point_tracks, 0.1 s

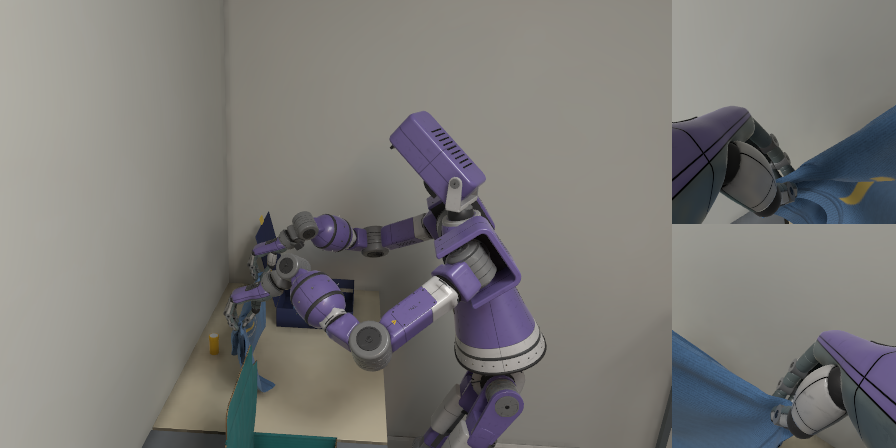R -242 165 1845, -23 92 32, -97 -23 -3, 0, tips 16 41 123, 21 56 125, 4 56 125, -12 51 122. L -253 263 1554, -23 92 32, 97 23 4, 2, tips 16 -41 123, 21 -58 125, 4 -58 125, -13 -54 122. Base. Camera 1008, 4 -95 -32
0: (265.8, 240.7, 1.806)
1: (261.7, 276.0, 1.845)
2: (255.4, 274.5, 1.844)
3: (0.016, 0.041, 0.123)
4: (0.021, 0.056, 0.125)
5: (0.004, 0.056, 0.125)
6: (-0.012, 0.051, 0.122)
10: (248.1, 281.9, 1.515)
11: (244.1, 322.8, 1.554)
12: (235.8, 320.9, 1.553)
13: (0.016, -0.041, 0.123)
14: (0.021, -0.058, 0.125)
15: (0.004, -0.058, 0.125)
16: (-0.013, -0.054, 0.122)
base: (0.000, 0.000, 0.000)

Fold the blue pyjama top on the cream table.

0: (265.9, 240.7, 1.806)
1: (261.6, 275.9, 1.845)
2: (255.5, 274.4, 1.844)
3: (0.016, 0.051, 0.119)
4: (0.021, 0.048, 0.122)
5: (0.004, 0.053, 0.123)
6: (-0.012, 0.052, 0.122)
10: (248.1, 282.0, 1.515)
11: (243.7, 322.8, 1.554)
12: (236.3, 321.1, 1.553)
13: (0.017, -0.048, 0.120)
14: (0.020, -0.050, 0.122)
15: (0.004, -0.056, 0.124)
16: (-0.012, -0.053, 0.121)
